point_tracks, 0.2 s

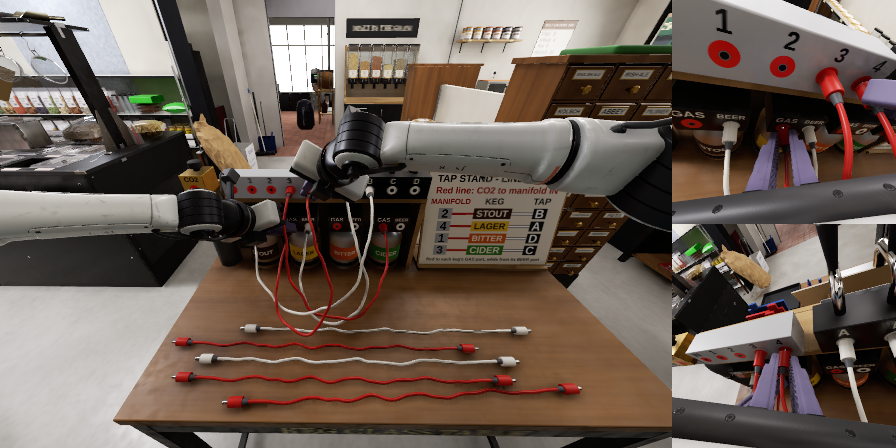R -61 -73 526, -35 11 93, 86 42 28, 16. L -127 15 592, 33 12 94, 91 -33 -27, 17. Base. Head 0 35. Camera 533, 0 -82 -57
0: (325.1, 176.6, 0.415)
1: (302.2, 188.3, 0.521)
2: (316.1, 195.4, 0.531)
10: (257.3, 222.9, 0.479)
11: (292.8, 226.3, 0.587)
12: (281.0, 230.7, 0.597)
base: (0.000, 0.000, 0.000)
head: (0.000, 0.611)

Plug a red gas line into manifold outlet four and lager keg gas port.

0: (325.7, 175.0, 0.421)
1: (306.2, 187.9, 0.530)
2: (313.7, 191.8, 0.536)
10: (258.0, 220.8, 0.486)
11: (290.2, 225.1, 0.596)
12: (283.9, 227.5, 0.601)
